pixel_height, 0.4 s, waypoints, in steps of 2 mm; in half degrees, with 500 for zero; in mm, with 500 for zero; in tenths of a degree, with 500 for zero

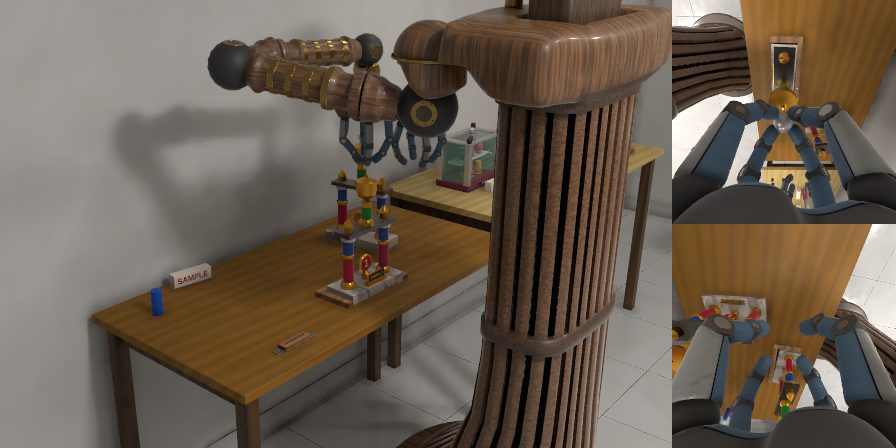R 243 695 2366, 0 100 0, 23 0 -97, 64, tips 0 -42 179, 43 0 179, 0 42 179, -43 0 179. L 77 608 2088, 0 100 0, -100 0 -7, 25, tips 0 21 179, 23 0 178, 0 -23 179, -22 0 179. Base. Camera 1713, 0 36 93, 100 1 0

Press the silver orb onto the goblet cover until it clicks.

R417157509500500500499t500500500i500500500m500500500r500500500 L365156552500500500485t500497499i497499499m500505498r505500498 B500500500
